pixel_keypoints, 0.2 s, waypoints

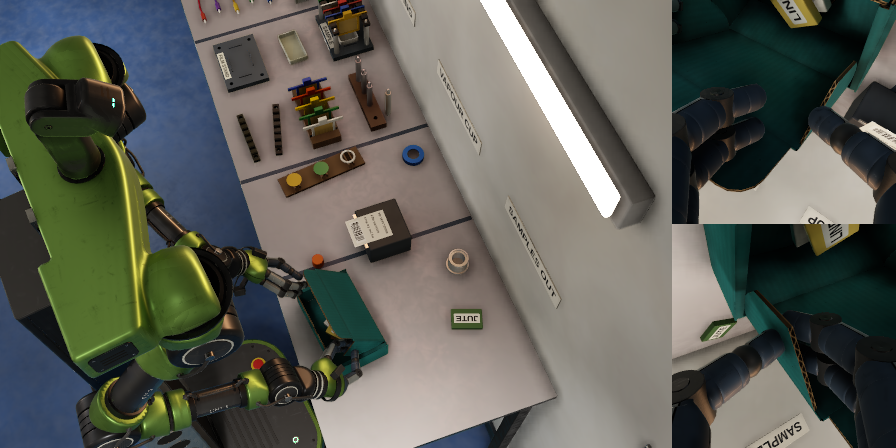R 35 287 1799, 45 -38 81, -67 -74 2, 0, tips 0 -8 144, 12 6 146, -12 9 146. L -88 134 1840, 85 35 38, -15 -53 83, 26, tips 0 24 146, 12 -19 146, -12 -19 147. Base. Camera 2707, -5 -46 -88

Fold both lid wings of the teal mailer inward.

R490731501t500509497i500488493m500489495 L408568475453590475457599476t500498500i500500499m500500500 B500500500
